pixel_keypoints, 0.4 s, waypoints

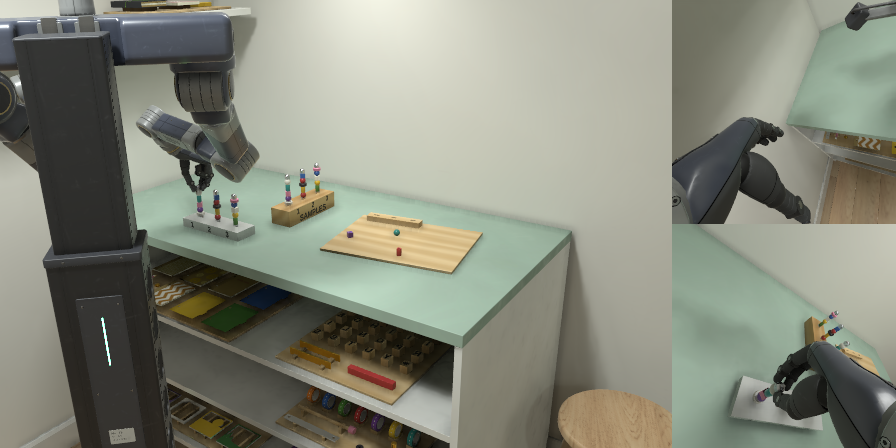R -397 -108 1873, 3 93 36, 78 -25 57, 8, tips 14 36 124, 24 60 126, 6 57 125, -10 43 56, -22 42 51. L -713 -168 1704, 2 93 36, 17 35 -92, 96, tips 15 12 123, 21 -106 124, 4 -106 125, -13 -107 122, -28 -104 102. Base. Camera 683, -2 -93 -36

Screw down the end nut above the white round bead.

R358382500358445494366440504t500493500i500505500m500506500r500498502l501500500 L220334500 B500500500
